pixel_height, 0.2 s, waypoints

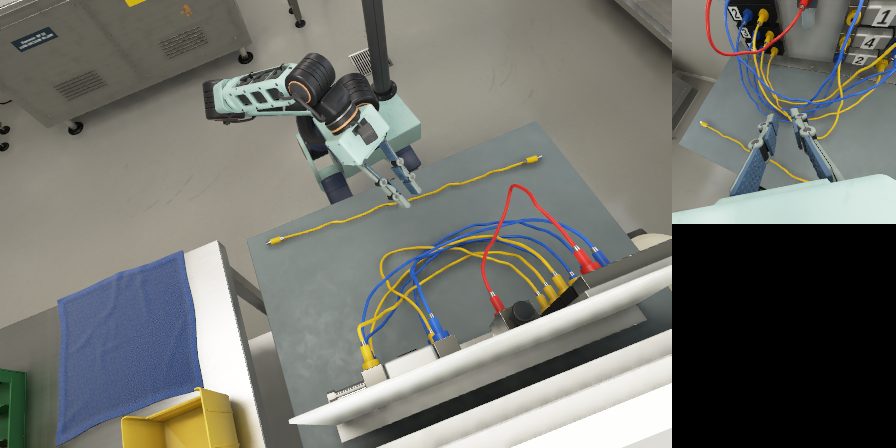R 2 720 417, 51 75 -41, -63 1 -78, 24. Camera 934, -17 88 44, 98 19 0

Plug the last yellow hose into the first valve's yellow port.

R428181207502486501500
